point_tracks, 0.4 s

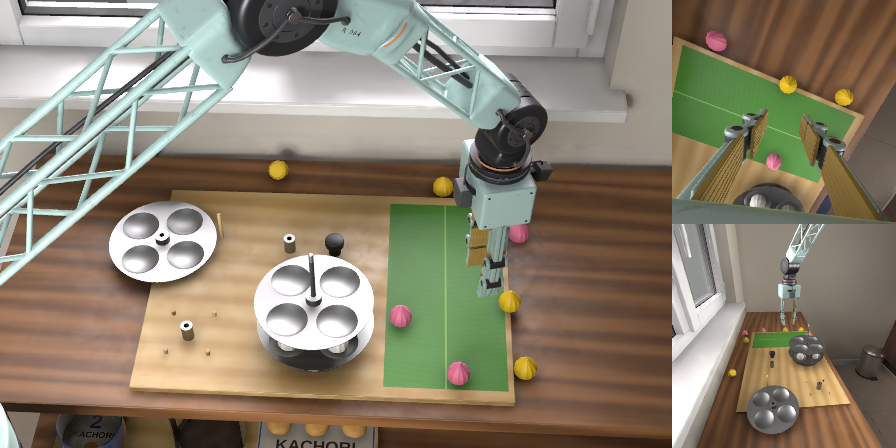R 238 72 1786, 0 67 74, 19 73 -66, 54. Base. Camera 1509, -2 -67 -75
0: (489.8, 217.7, 1.697)
1: (475.9, 250.7, 1.811)
2: (488.5, 285.2, 1.762)
base: (0.000, 0.000, 0.000)

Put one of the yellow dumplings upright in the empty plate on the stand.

0: (519.5, 228.9, 1.729)
1: (506.0, 260.1, 1.843)
2: (518.7, 294.4, 1.794)
